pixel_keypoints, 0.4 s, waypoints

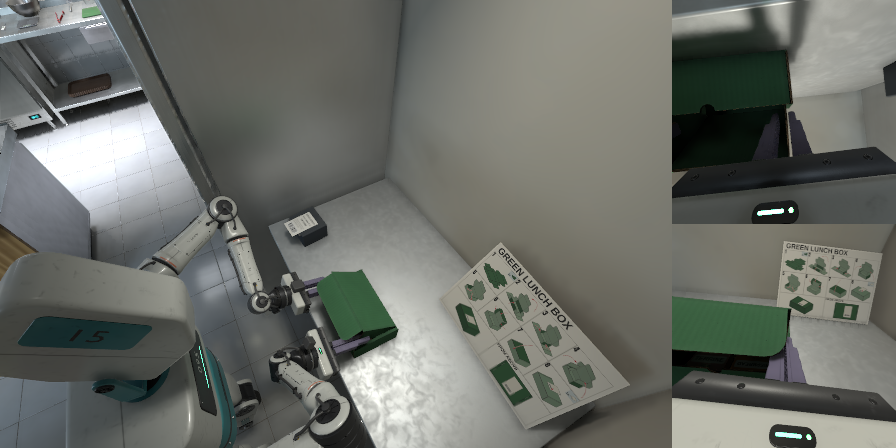R 84 342 957, 88 -13 46, 40 73 -55, 2. L -6 195 1076, 86 -15 49, -46 -66 60, 18. Base. Camera 1066, -4 -62 -78

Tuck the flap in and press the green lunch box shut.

R492687501526666499528672504 L454603482485582483490595483 B500500500
